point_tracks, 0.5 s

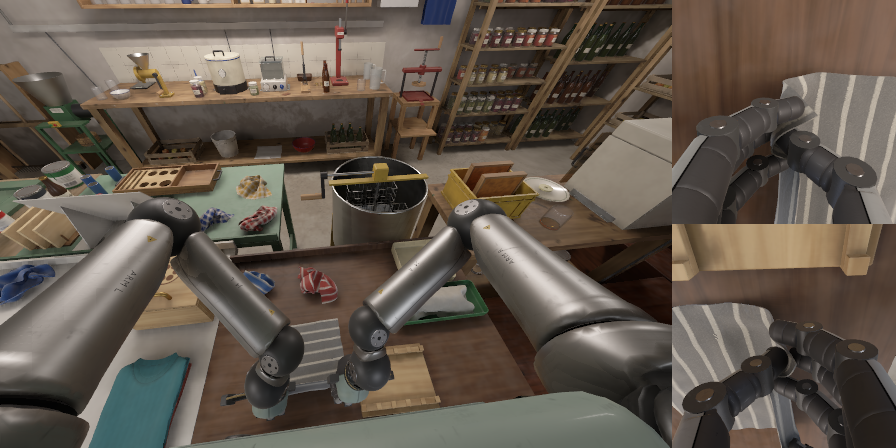R 15 421 588, -21 66 72, 13 75 -65, 0, tips 0 -6 145, 23 -1 144, 0 11 148, -23 -3 144. L -162 436 568, -17 67 72, -14 -74 65, 0, tips 0 2 145, 23 4 144, 0 -13 149, -23 1 144. Base. Camera 780, 0 -69 -73
0: (352.8, 375.2, 0.502)
1: (340.3, 378.6, 0.595)
2: (341.3, 387.8, 0.582)
3: (0.000, -0.006, 0.145)
4: (0.023, -0.001, 0.144)
5: (0.000, 0.011, 0.148)
6: (-0.023, -0.003, 0.144)
10: (269.2, 388.6, 0.481)
11: (271.2, 390.1, 0.574)
12: (270.8, 399.9, 0.561)
13: (0.000, 0.002, 0.145)
14: (0.023, 0.004, 0.144)
15: (0.000, -0.013, 0.149)
16: (-0.023, 0.001, 0.144)
base: (0.000, 0.000, 0.000)

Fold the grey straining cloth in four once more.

0: (348.9, 350.2, 0.518)
1: (337.8, 362.4, 0.603)
2: (338.9, 371.0, 0.589)
3: (0.000, 0.004, 0.140)
4: (0.023, 0.000, 0.144)
5: (0.000, 0.000, 0.144)
10: (267.5, 363.3, 0.496)
11: (270.1, 374.5, 0.582)
12: (269.4, 383.7, 0.567)
13: (0.000, -0.009, 0.140)
15: (0.000, 0.001, 0.144)
